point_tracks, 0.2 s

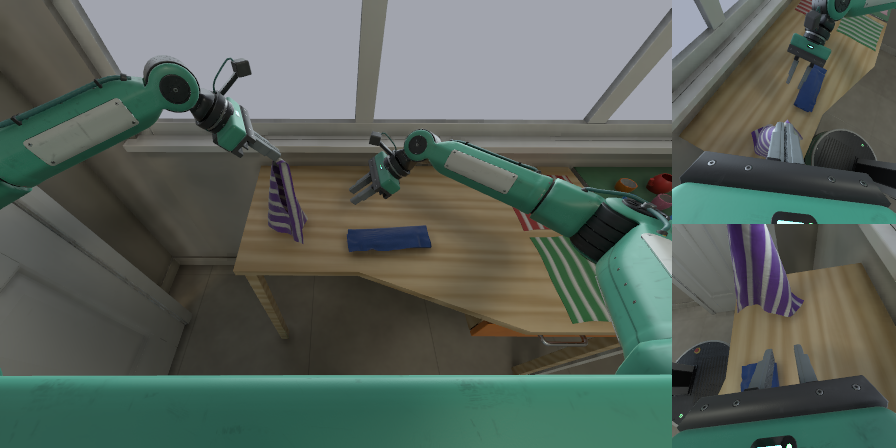R 52 -80 725, -71 46 54, -5 -79 61, 30. L -134 -152 574, 59 32 74, 33 74 -58, 2. Base. Head 0 52. Camera 1394, 0 -61 -79
0: (390.4, 168.2, 0.660)
1: (355.0, 200.4, 0.710)
2: (353.2, 187.0, 0.740)
10: (221.7, 117.6, 0.485)
11: (273.2, 155.1, 0.568)
12: (271.2, 149.1, 0.581)
base: (0.000, 0.000, 0.000)
head: (-0.002, 0.907)

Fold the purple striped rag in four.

0: (391.9, 171.3, 0.657)
1: (353.8, 202.1, 0.700)
2: (352.2, 186.9, 0.734)
10: (214.1, 101.1, 0.468)
11: (269.6, 142.8, 0.545)
12: (268.7, 137.2, 0.557)
